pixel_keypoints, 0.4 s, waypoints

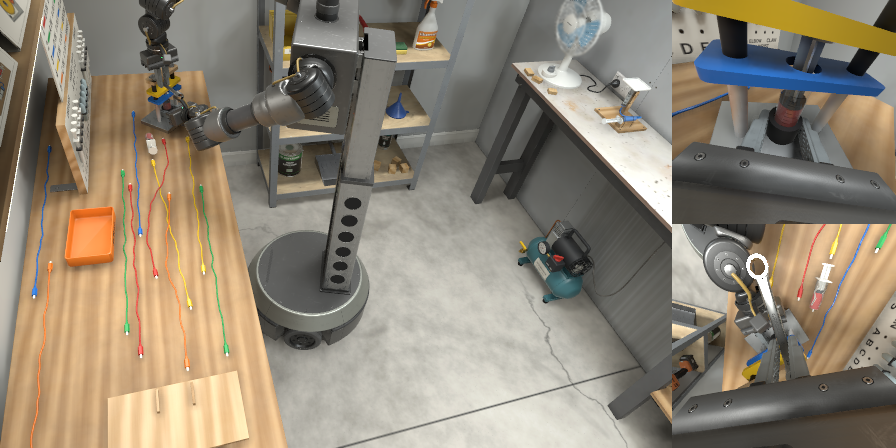R -587 -481 1713, -12 67 74, -69 47 -54, 13. L -631 -428 1894, -77 -26 57, 62 -53 59, 40. Base. Camera 2050, 12 -68 -73

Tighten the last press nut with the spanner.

R317242495325289493318291498 L352337503337327501328335505 B500500500
